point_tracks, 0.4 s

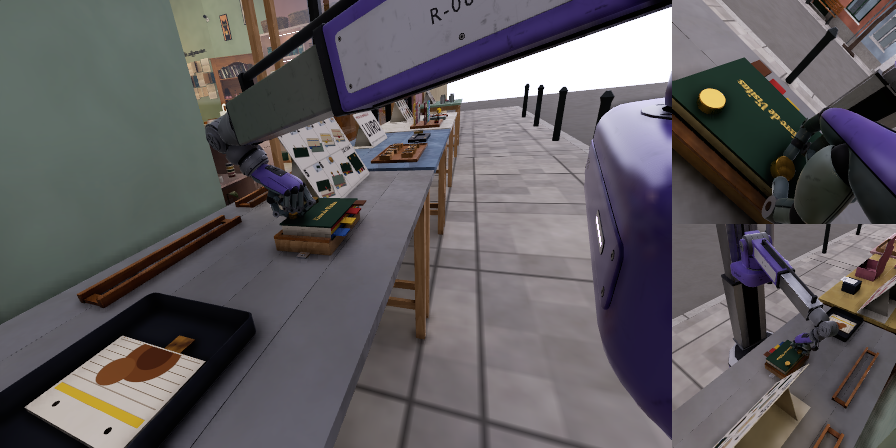R -96 -12 690, 12 92 38, 96 0 -29, 4, tips 17 30 105, 19 65 106, 7 32 69, -8 28 64, -17 31 57. Base. Camera 1107, -12 -91 -39
0: (283.8, 165.9, 0.644)
1: (288.5, 217.7, 0.694)
2: (298.1, 217.6, 0.687)
3: (0.017, 0.030, 0.105)
4: (0.019, 0.065, 0.106)
5: (0.007, 0.032, 0.069)
6: (-0.008, 0.028, 0.064)
7: (-0.017, 0.031, 0.057)
base: (0.000, 0.000, 0.000)

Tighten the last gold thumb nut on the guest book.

0: (284.1, 164.9, 0.644)
1: (287.9, 217.8, 0.689)
2: (299.6, 215.7, 0.692)
3: (0.017, 0.027, 0.105)
4: (0.018, 0.067, 0.105)
6: (-0.008, 0.028, 0.063)
7: (-0.016, 0.031, 0.057)
